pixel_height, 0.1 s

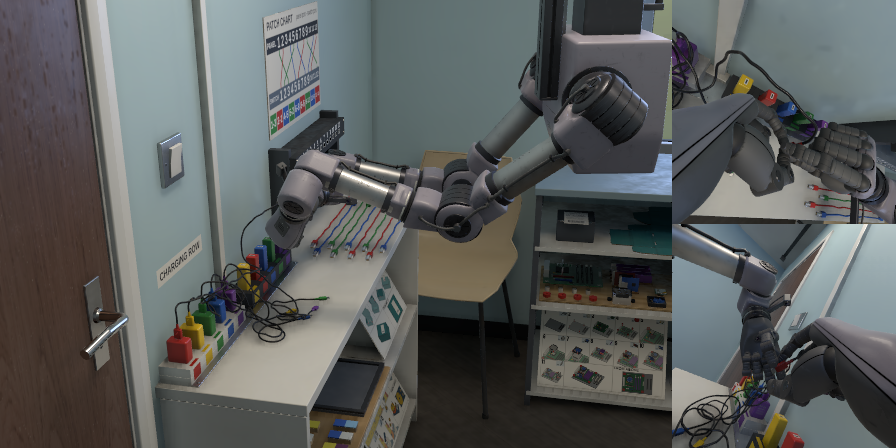R -112 613 1726, -32 53 -79, -29 -84 -45, 7, tips 21 32 125, 23 73 126, 5 34 76, -11 33 67, -26 33 61. L -108 615 1717, 33 35 88, 74 -67 -1, 0, tips 15 -35 108, 22 -56 109, 5 -44 64, -12 -42 57, -27 -39 52. Base. Camera 785, -1 34 94, 100 3 0

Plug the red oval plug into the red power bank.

R294217178500500500499t500500500i500500500m500500500r500500500l500500500 L294223171t501496498i499504498m500499499r500499499l500499499 B500500500
